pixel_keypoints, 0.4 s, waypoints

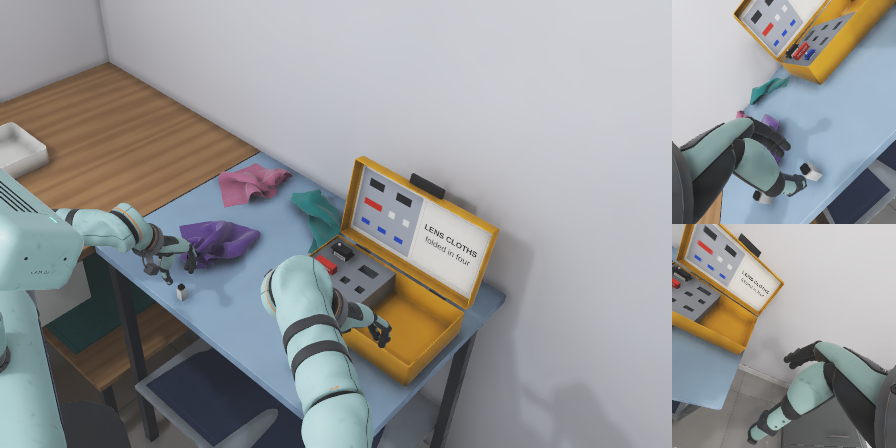R 21 186 1054, -6 76 65, 90 -25 37, 81, tips 13 -10 103, 18 89 104, 3 90 105. L -321 103 1442, -5 76 65, -68 45 -58, 37, tips 13 -15 105, 18 -64 105, 3 -64 105. Base. Camera 1910, 6 -76 -65

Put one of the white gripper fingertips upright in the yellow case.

R519600500483699500542667500 L338508500330585497358560503t500520500i496480500m501524476 B500500500
